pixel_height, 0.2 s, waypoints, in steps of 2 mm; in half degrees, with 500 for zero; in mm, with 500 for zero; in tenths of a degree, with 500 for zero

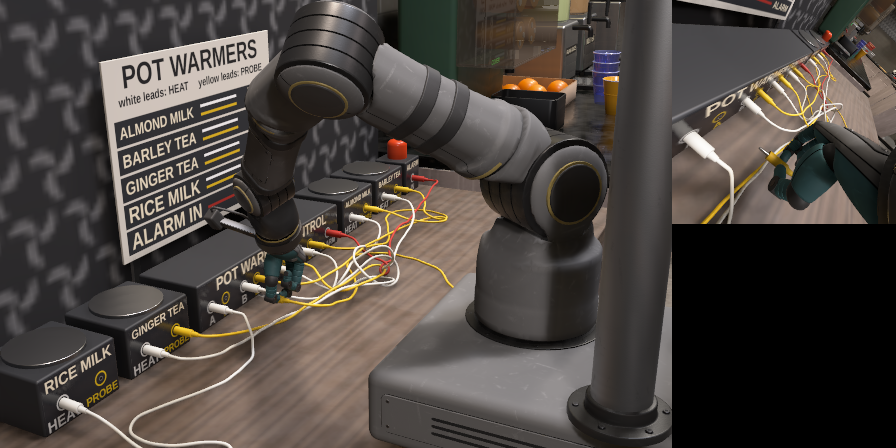R -93 496 1069, -18 98 -10, 47 17 87, 0, tips 15 29 90, 16 46 92, 5 38 53. Base. Camera 1358, -1 33 94, 100 2 0

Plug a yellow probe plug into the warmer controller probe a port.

R258307424t502515492i503484489m500500500 B500501500
